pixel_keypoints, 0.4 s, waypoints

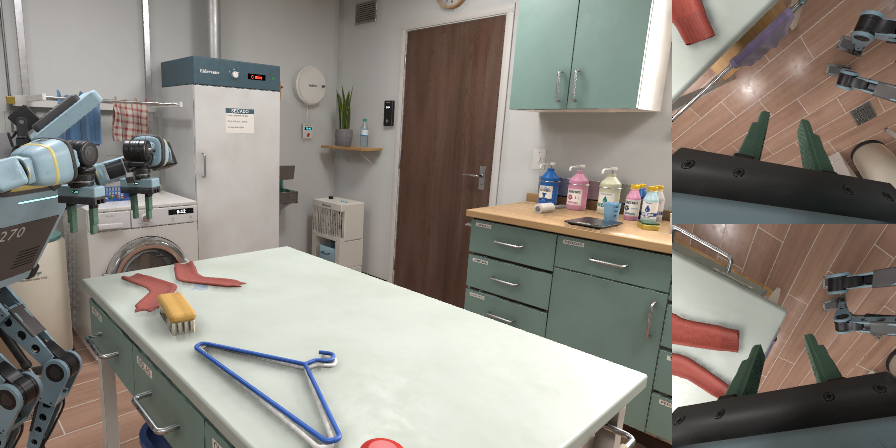R -699 14 1339, -4 98 19, -99 -7 15, 50. L -630 -29 1574, -1 98 21, -99 -4 16, 36. Base. Camera 1300, 3 -98 -20

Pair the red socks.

R246442500260507500237505500 L304430500 B509448543
